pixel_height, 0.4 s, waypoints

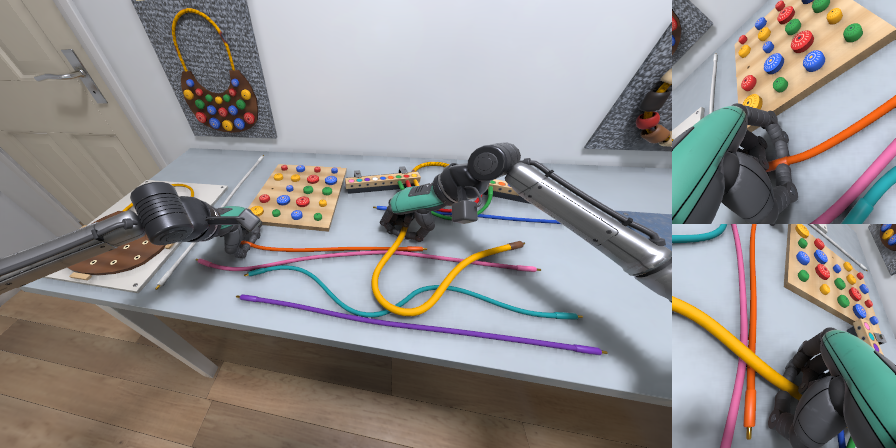R 121 383 352, 0 100 0, -88 0 47, 0, tips 18 35 105, 19 56 107, 7 44 66, -10 40 59, -21 40 53. L -207 386 338, 0 100 2, -10 2 -99, 0, tips 17 -38 104, 23 -56 105, 7 -44 65, -10 -41 57, -21 -41 52. Base. Head 10 27. Camera 379, -4 69 72, 100 5 0

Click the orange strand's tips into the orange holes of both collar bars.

R401233004500500500500t502514493i503487492m500501497r500501499l500502498 L244243003498500500500t502489495i498511495m500499498r500498498l500500499 B500499500 E500500
